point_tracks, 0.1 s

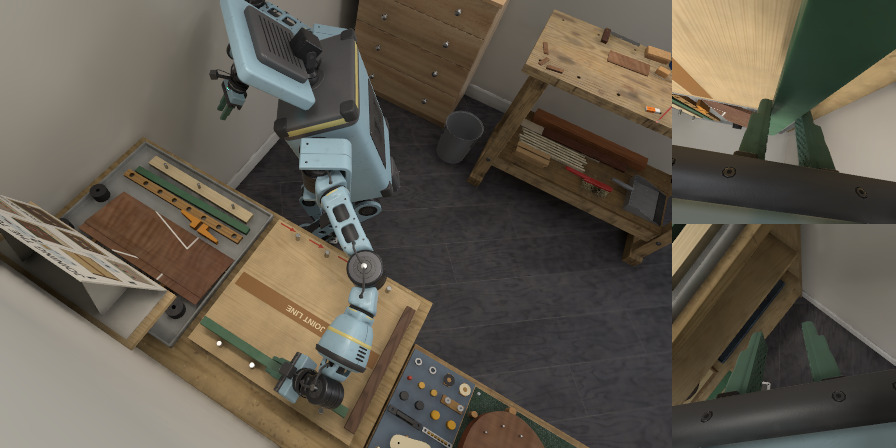R -413 -406 1464, -57 54 62, -33 -84 42, 36. L -171 391 1110, -70 -5 72, -51 74 -45, 24. Base. Camera 1267, 9 -47 -88
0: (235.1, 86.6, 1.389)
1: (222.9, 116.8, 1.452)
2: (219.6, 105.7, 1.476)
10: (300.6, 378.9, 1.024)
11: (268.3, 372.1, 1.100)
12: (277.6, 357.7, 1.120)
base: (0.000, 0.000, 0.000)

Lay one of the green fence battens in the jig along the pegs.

0: (235.0, 86.6, 1.389)
1: (222.9, 116.8, 1.452)
2: (219.6, 105.6, 1.476)
10: (301.5, 380.9, 1.022)
11: (271.8, 369.8, 1.104)
12: (276.0, 363.3, 1.113)
